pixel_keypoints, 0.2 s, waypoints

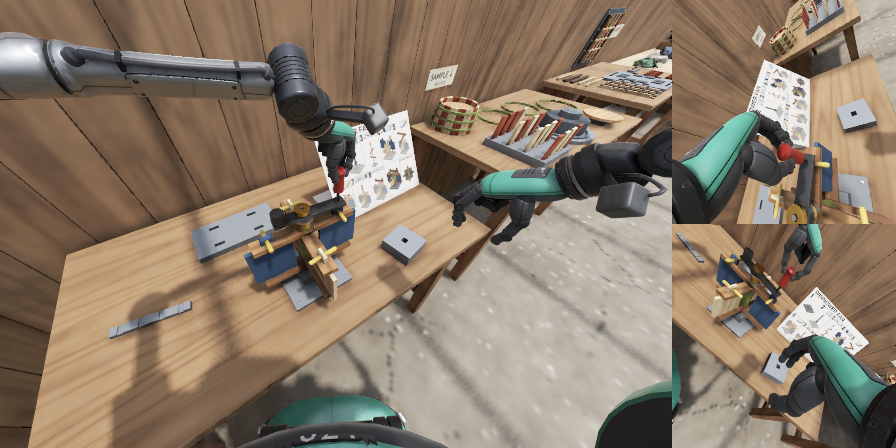R 259 7 407, -1 69 73, -69 -53 49, 50, tips 15 14 124, 24 79 125, 6 79 125, -10 40 66, -22 39 59. L 6 -106 472, -2 64 77, -45 68 -58, 15, tips 15 -31 124, 24 -61 125, 6 -62 124, -10 -43 56, -22 -42 51. Base. Head -3 41. Camera 591, 1 -69 -73

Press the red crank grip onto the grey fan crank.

R680420500658520503623491497t500500500i500500500m500500500r500500500l500500500 L503349527499435531503427513t502483495i498510497m500508497r500500500l501501500 B500500500
